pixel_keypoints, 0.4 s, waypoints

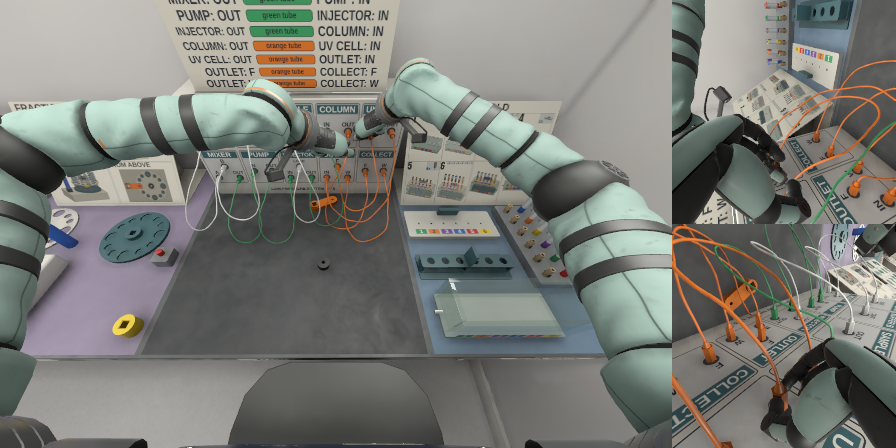R 89 -231 588, 21 -14 97, -95 19 24, 4, tips 15 27 91, 15 48 92, 6 38 53. L -9 -155 496, -3 -11 99, -100 -2 -4, 14, tips 14 -21 90, 14 -58 92, 6 -37 62. Base. Head 0 46. Camera 1391, 0 -62 -78

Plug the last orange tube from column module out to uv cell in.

R531360510535365504529366500t501514492i502486492m500500500 L496373502486394501504395501t500501501i500500500m500500500 B500500500
